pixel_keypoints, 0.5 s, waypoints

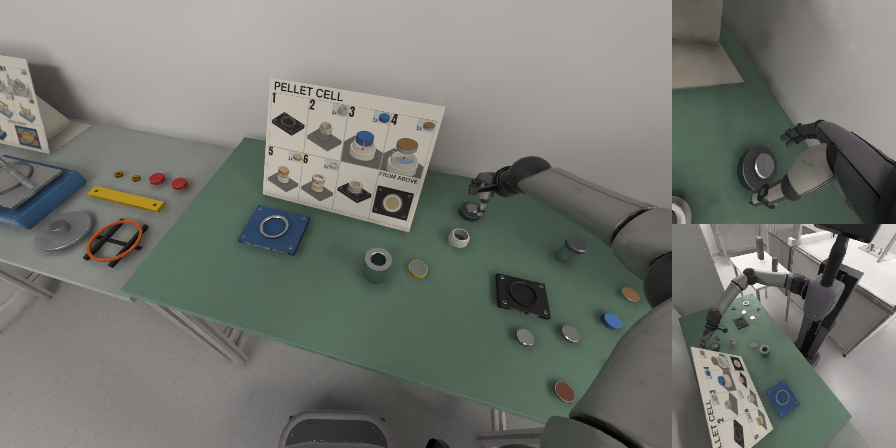R 363 -60 725, 1 62 79, 13 -78 61, 70, tips 13 -2 105, 20 81 105, 5 81 105, -9 34 55. Base. Camera 584, 0 -62 -79

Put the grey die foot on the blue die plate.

R656417516640491512633450517t500500500i500500500m500500500r500500501 B500500500
